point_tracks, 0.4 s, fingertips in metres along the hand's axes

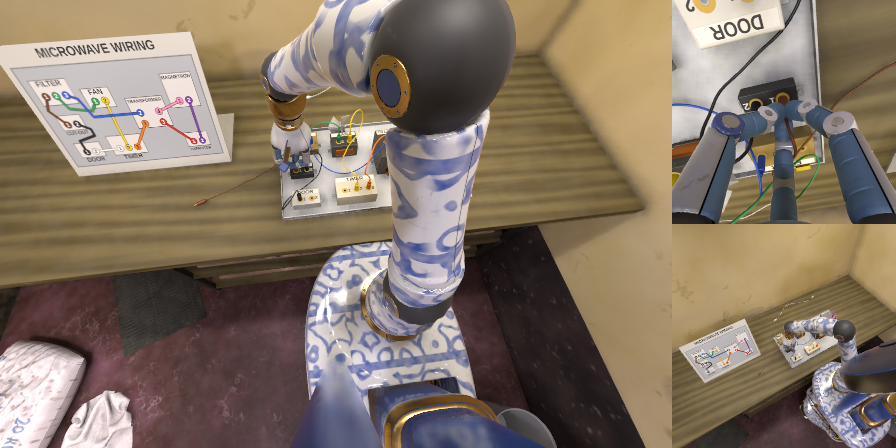R -107 -159 672, -7 36 93, -82 -55 15, 0, tips 0 -6 147, 8 4 147, -8 4 147. Base. Head -7 66. Camera 1456, 0 -41 -91
0: (289.6, 129.6, 0.560)
1: (296.9, 163.8, 0.670)
2: (290.7, 159.8, 0.673)
3 thumb: (0.000, -0.006, 0.147)
4 index: (0.008, 0.004, 0.147)
5 middle: (-0.008, 0.004, 0.147)
base: (0.000, 0.000, 0.000)
head: (-0.120, 1.149)

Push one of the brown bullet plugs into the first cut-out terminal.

0: (290.5, 133.9, 0.574)
1: (297.6, 166.9, 0.684)
2: (291.6, 163.0, 0.687)
3 thumb: (0.000, 0.003, 0.141)
4 index: (-0.006, -0.004, 0.139)
5 middle: (0.005, -0.003, 0.139)
